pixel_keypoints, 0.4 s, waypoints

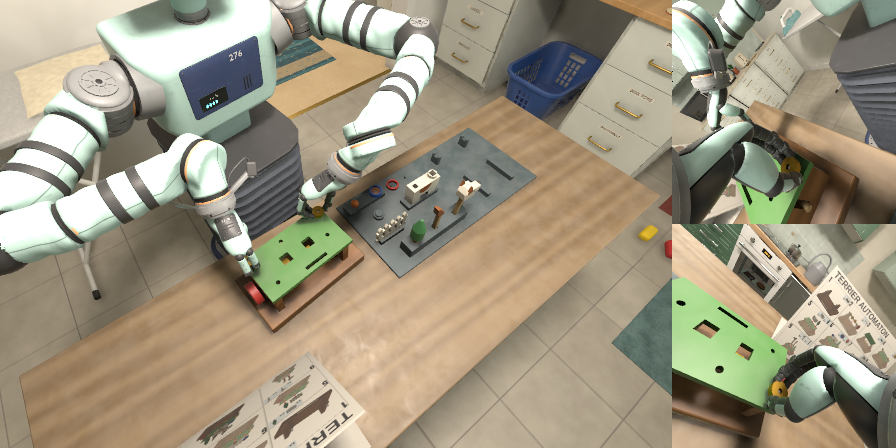R -164 65 648, 2 53 85, 40 77 -49, 16, tips 13 26 103, 20 53 105, 5 56 105. L -36 -30 707, 2 54 84, 94 -30 17, 17, tips 13 -25 104, 20 -54 105, 5 -56 105. Base. Camera 699, -1 -54 -84

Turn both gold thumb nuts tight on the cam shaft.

R396498499413542493413558502t503517494i498490497m500488495 L477419499486477494476477503t498492497i500503500m500505498 B500500500
